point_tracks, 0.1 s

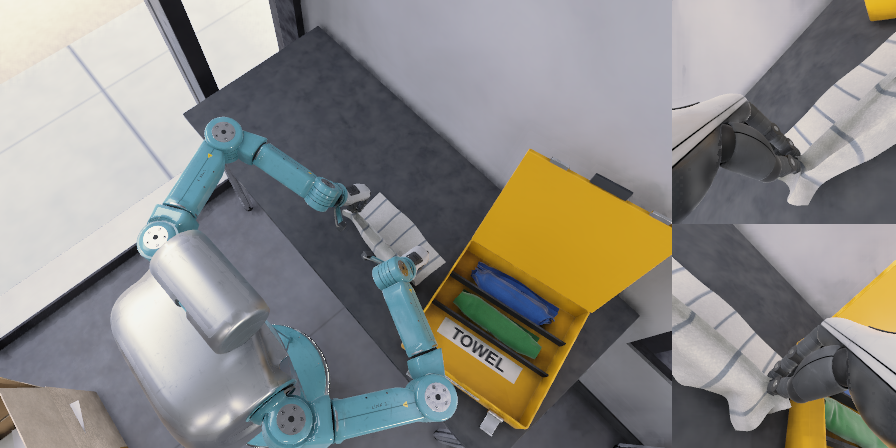R 208 120 1285, 5 39 92, 77 -60 22, 0, tips 15 40 125, 22 51 126, 3 48 125. L 64 -47 1364, 4 39 92, -80 56 -20, 0, tips 14 -38 125, 21 -49 125, 4 -49 125. Base. Camera 1339, -4 -39 -92
0: (414.9, 251.8, 1.174)
1: (407.4, 268.6, 1.282)
2: (412.7, 264.1, 1.287)
3: (0.015, 0.040, 0.125)
4: (0.022, 0.051, 0.126)
5: (0.003, 0.048, 0.125)
10: (356.7, 188.5, 1.253)
11: (353.9, 209.0, 1.362)
12: (359.3, 205.3, 1.366)
13: (0.014, -0.038, 0.125)
14: (0.021, -0.049, 0.125)
15: (0.004, -0.049, 0.125)
base: (0.000, 0.000, 0.000)

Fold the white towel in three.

0: (418.8, 247.9, 1.168)
1: (411.0, 265.0, 1.276)
2: (416.3, 260.5, 1.281)
3: (0.019, 0.073, 0.109)
4: (0.019, 0.029, 0.114)
5: (0.005, 0.040, 0.119)
10: (360.1, 184.2, 1.247)
11: (357.1, 205.1, 1.356)
12: (362.5, 201.3, 1.360)
13: (0.019, -0.071, 0.109)
14: (0.019, -0.028, 0.115)
15: (0.005, -0.040, 0.119)
